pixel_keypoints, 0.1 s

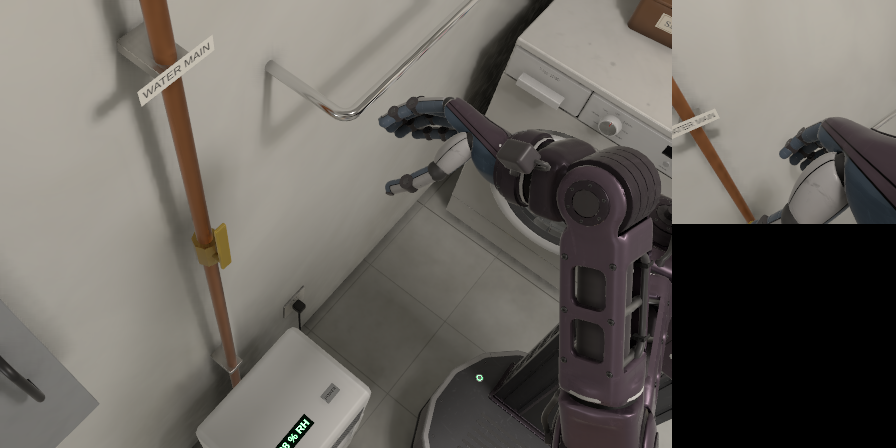R 56 -69 652, -85 26 45, -2 -88 48, 62, tips 13 2 104, 18 75 105, 3 78 105, -10 78 102, -24 80 90. Camera 2030, 7 -48 -87

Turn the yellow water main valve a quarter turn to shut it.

R634370560522461567525377555t500516500i500493500m500495500r500494500l501494502
